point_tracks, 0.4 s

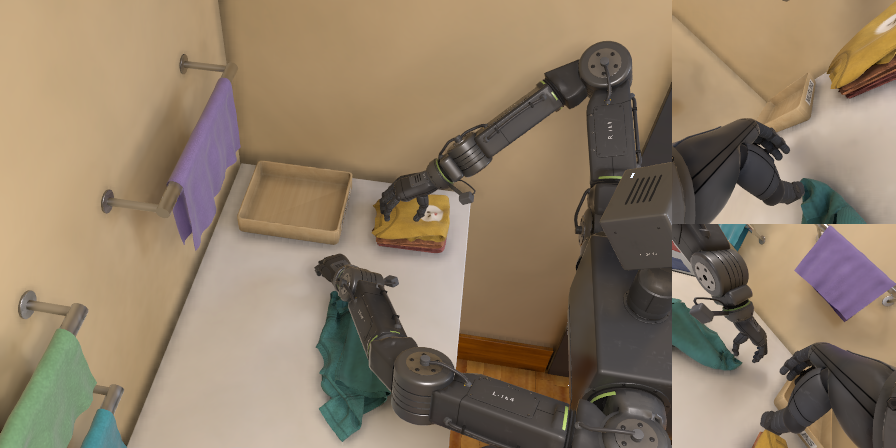R 140 -16 1515, -17 67 72, -98 -6 -18, 51, tips 13 7 104, 17 71 106, 3 71 105, -10 71 102, -24 73 92. L 6 125 1564, -10 49 87, 39 82 -42, 38, tips 13 -14 104, 18 -65 105, 3 -65 105, -11 -65 102, -24 -67 92. Base. Camera 2121, 0 -67 -75
0: (415.4, 174.7, 1.428)
1: (417.1, 216.4, 1.521)
2: (384.9, 214.2, 1.509)
3: (0.013, 0.007, 0.104)
4: (0.017, 0.071, 0.106)
5: (0.003, 0.071, 0.105)
6: (-0.010, 0.071, 0.102)
7: (-0.024, 0.073, 0.092)
10: (343.5, 255.1, 1.461)
11: (342.9, 291.2, 1.552)
12: (332.4, 268.7, 1.577)
13: (0.013, -0.014, 0.104)
14: (0.018, -0.065, 0.105)
15: (0.003, -0.065, 0.105)
16: (-0.011, -0.065, 0.102)
17: (-0.024, -0.067, 0.092)
base: (0.000, 0.000, 0.000)

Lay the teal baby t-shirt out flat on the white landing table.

0: (415.4, 174.8, 1.428)
1: (417.2, 216.4, 1.521)
2: (384.8, 214.3, 1.509)
3: (0.013, 0.008, 0.104)
4: (0.018, 0.071, 0.106)
5: (0.004, 0.070, 0.105)
7: (-0.023, 0.073, 0.091)
10: (346.6, 253.4, 1.386)
11: (347.6, 293.9, 1.473)
12: (335.6, 271.2, 1.500)
17: (-0.023, -0.067, 0.091)
